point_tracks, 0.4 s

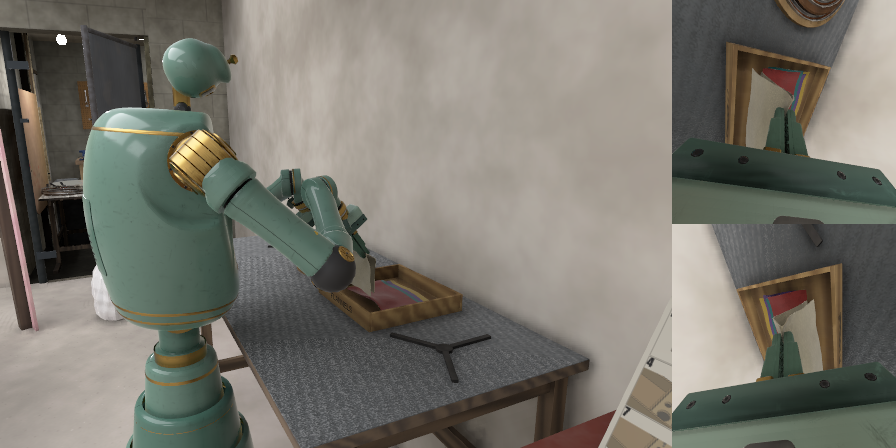R 72 74 1238, 54 73 42, -72 66 -22, 2. L -14 35 1410, 54 73 43, 72 -66 22, 2. Base. Camera 540, -1 -98 -22
0: (337.6, 217.7, 1.187)
1: (365.1, 248.1, 1.240)
2: (359.1, 253.8, 1.235)
10: (308.2, 205.1, 1.359)
11: (333.2, 232.2, 1.413)
12: (327.8, 237.1, 1.408)
base: (0.000, 0.000, 0.000)

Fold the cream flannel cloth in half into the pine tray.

0: (348.5, 220.0, 1.201)
1: (377.3, 247.8, 1.254)
2: (371.8, 253.7, 1.250)
10: (318.2, 206.8, 1.372)
11: (344.2, 231.9, 1.427)
12: (339.5, 236.9, 1.423)
